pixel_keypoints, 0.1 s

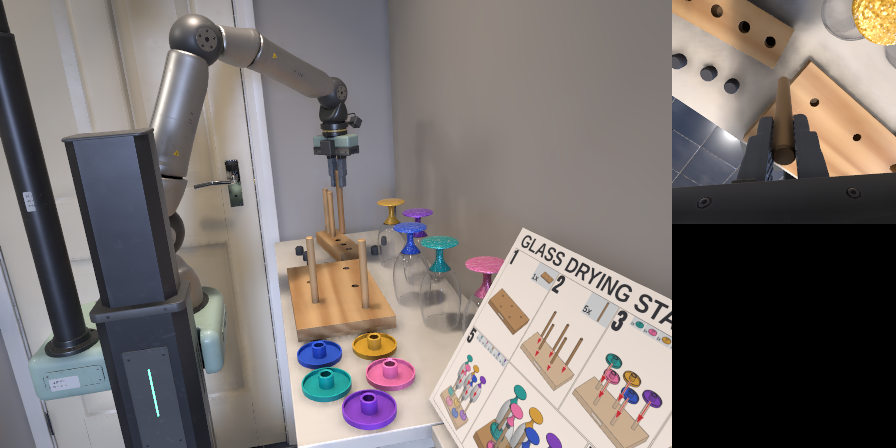R 6 -109 1251, 7 96 29, 81 11 -58, 15. Base. Camera 489, -8 -96 -28

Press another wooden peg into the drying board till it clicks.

R501375463501446460508448466 B500500500
